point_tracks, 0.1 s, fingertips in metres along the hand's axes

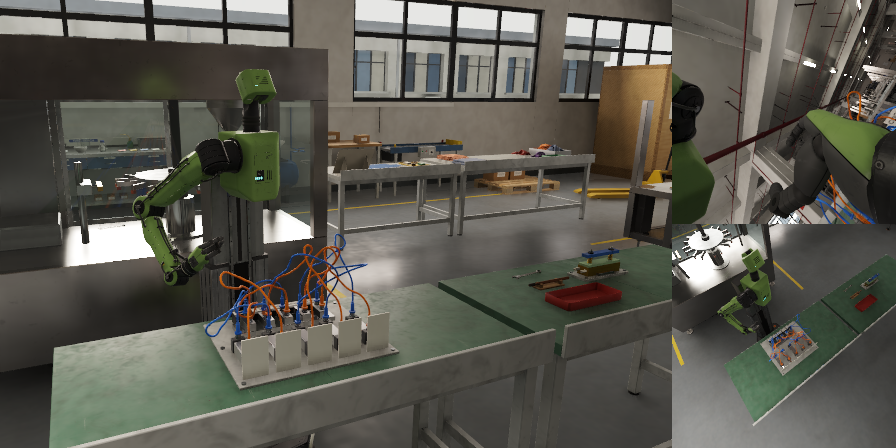R -392 55 1857, 82 -50 26, 19 -19 -96, 40, tips 15 9 115, 15 84 117, 6 43 74, -10 40 66. Base. Camera 1629, 1 -97 -24
0: (190.3, 257.0, 1.826)
1: (221.5, 240.3, 1.886)
2: (221.2, 237.5, 1.828)
3 thumb: (0.015, 0.009, 0.115)
4 index: (0.015, 0.084, 0.117)
5 middle: (0.006, 0.043, 0.074)
6 ring: (-0.010, 0.040, 0.066)
base: (0.000, 0.000, 0.000)

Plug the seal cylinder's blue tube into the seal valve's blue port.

done
